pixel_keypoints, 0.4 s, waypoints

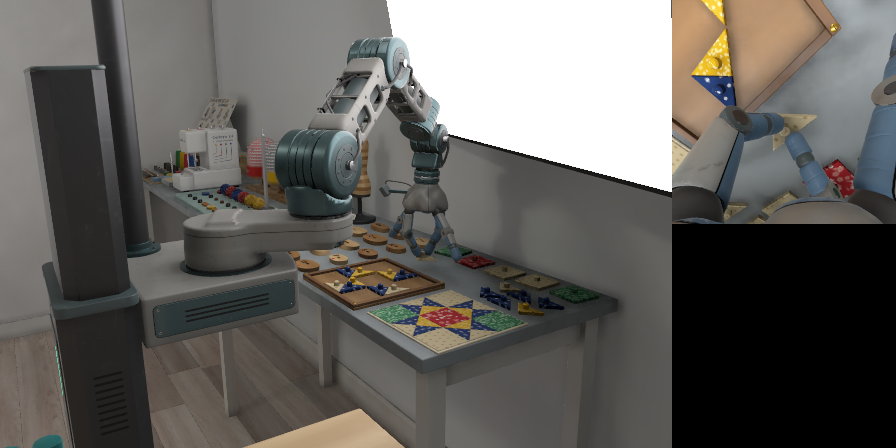R 205 59 1425, -3 98 21, 87 -8 49, 10, tips 0 -13 158, 121 0 141, 0 16 158, -121 0 141. Base. Camera 465, -3 -97 -24

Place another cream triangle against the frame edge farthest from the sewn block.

R551455501549531497552528501t500501499i501500499m500498499r499500500 B500500500
